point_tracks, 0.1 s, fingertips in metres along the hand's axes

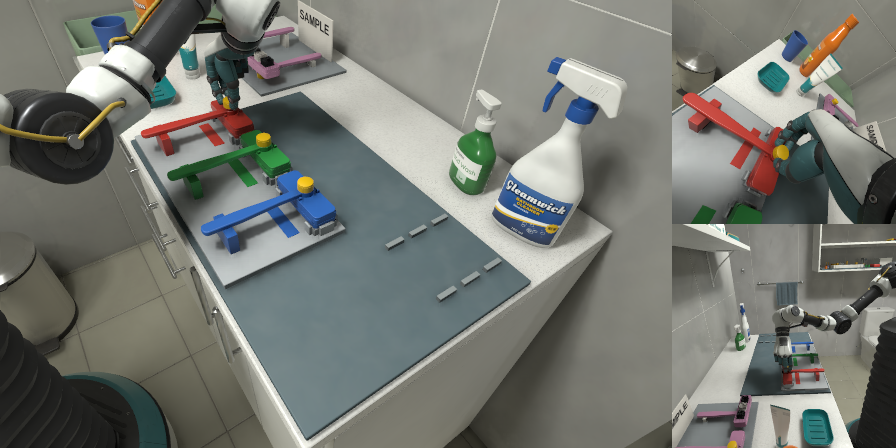R -199 -231 777, -3 71 71, -58 -59 56, 15, tips 13 31 124, 24 60 125, 5 63 125, -10 43 56, -22 42 51. Base. Camera 485, 4 -70 -71
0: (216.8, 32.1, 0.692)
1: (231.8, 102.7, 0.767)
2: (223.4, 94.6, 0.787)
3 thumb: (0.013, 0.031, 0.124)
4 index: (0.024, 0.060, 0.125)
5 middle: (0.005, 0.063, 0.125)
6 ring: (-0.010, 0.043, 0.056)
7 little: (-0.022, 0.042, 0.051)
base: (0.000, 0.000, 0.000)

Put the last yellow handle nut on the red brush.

0: (216.3, 33.0, 0.693)
1: (226.7, 102.1, 0.771)
2: (226.8, 96.7, 0.785)
3 thumb: (0.017, 0.049, 0.118)
4 index: (0.022, 0.050, 0.122)
5 middle: (0.005, 0.054, 0.122)
6 ring: (-0.010, 0.042, 0.057)
